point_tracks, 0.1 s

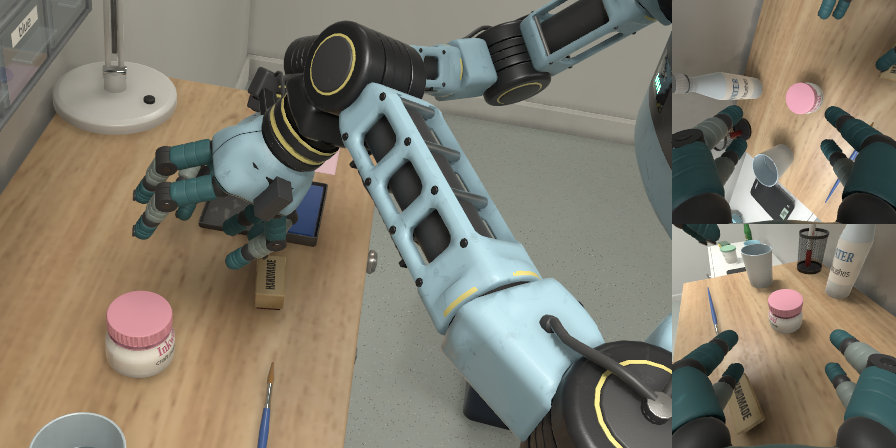R -122 -4 919, -48 81 -33, -87 -39 30, 84, tips 19 -50 131, 19 50 131, -19 50 131, -19 -50 131. L -124 1 754, -66 49 57, 74 30 60, 75, tips 18 46 131, 19 -46 131, -19 -46 131, -19 46 131. Camera 691, 13 -76 -64
0: (277.0, 131.0, 0.958)
1: (261.9, 238.8, 0.903)
2: (180.1, 200.2, 0.934)
3: (0.019, -0.050, 0.131)
4: (0.019, 0.050, 0.131)
5: (-0.019, 0.050, 0.131)
6: (-0.019, -0.050, 0.131)
10: (277.9, 150.2, 0.685)
11: (236.7, 240.4, 0.782)
12: (144.4, 207.3, 0.725)
13: (0.018, 0.046, 0.131)
14: (0.019, -0.046, 0.131)
15: (-0.019, -0.046, 0.131)
16: (-0.019, 0.046, 0.131)

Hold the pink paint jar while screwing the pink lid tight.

done
